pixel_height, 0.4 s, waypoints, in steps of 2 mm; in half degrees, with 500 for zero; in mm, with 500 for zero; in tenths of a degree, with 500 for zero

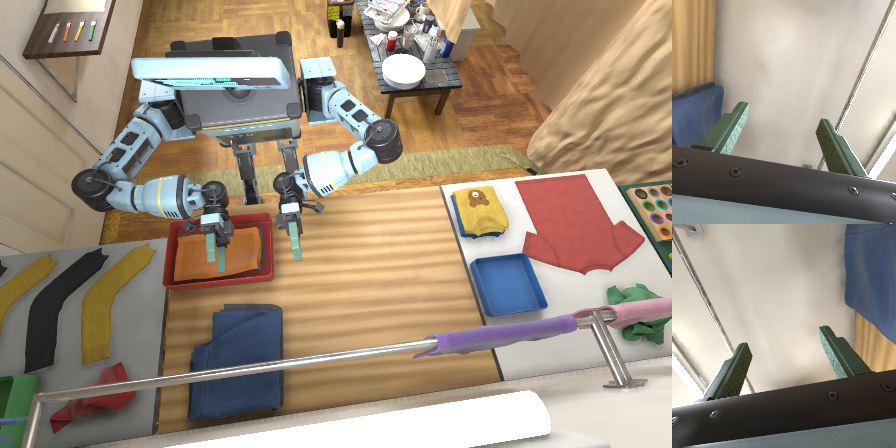R -298 812 273, 18 0 -98, 0 100 0, 76. L -89 814 310, 18 0 -98, 0 -100 0, 77. Base. Camera 1835, 2 90 43, 100 -2 0

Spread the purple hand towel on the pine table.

R220266512486500498500 L301254510487500497500 B500500500
